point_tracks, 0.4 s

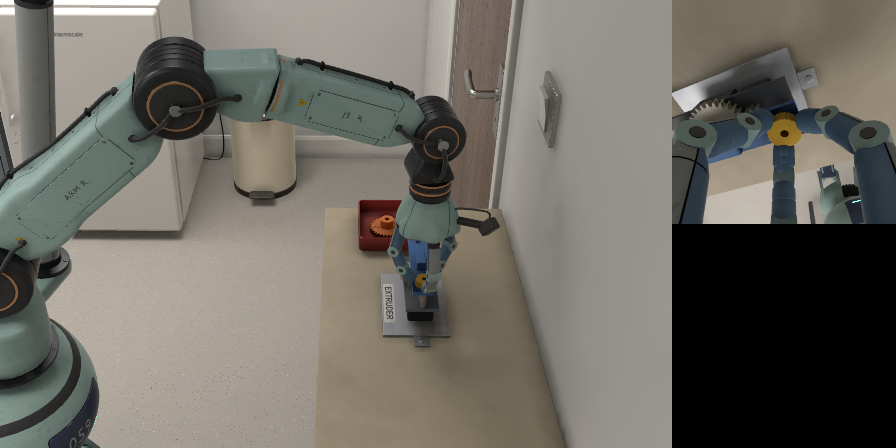R 134 81 1300, 0 83 55, -78 35 -52, 20, tips 0 -18 146, 16 10 146, -16 9 146. Base. Camera 890, 0 -83 -55
0: (427.7, 210.0, 1.234)
1: (432.8, 271.4, 1.310)
2: (413.4, 281.5, 1.290)
3: (0.000, -0.018, 0.146)
4: (0.016, 0.010, 0.146)
5: (-0.016, 0.009, 0.146)
base: (0.000, 0.000, 0.000)

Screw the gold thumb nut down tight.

0: (427.1, 210.2, 1.233)
1: (431.4, 267.5, 1.318)
2: (414.7, 285.6, 1.281)
3: (0.000, -0.026, 0.147)
4: (0.022, 0.013, 0.147)
5: (-0.022, 0.012, 0.147)
